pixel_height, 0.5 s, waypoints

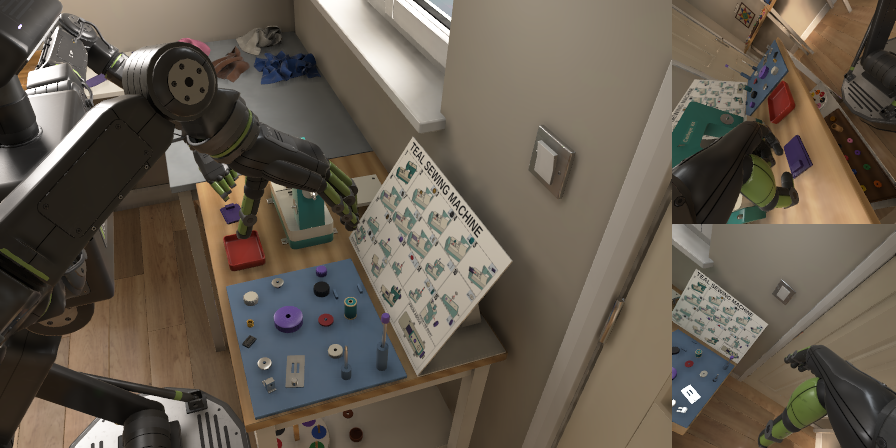R -53 419 508, 0 100 0, 96 0 29, 96, tips 15 -12 123, 21 106 124, 4 106 125, -13 107 122, -28 104 102. L -301 881 1172, 25 96 12, -47 1 89, 15, tips 17 -26 107, 17 -68 108, 6 -44 74, -10 -40 66, -21 -39 59. Base. Camera 930, -1 64 77, 100 1 0

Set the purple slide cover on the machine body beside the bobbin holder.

R294218511 L228198033505503493498t500499500i500503500m500500500r500500499l501500500 B500500500
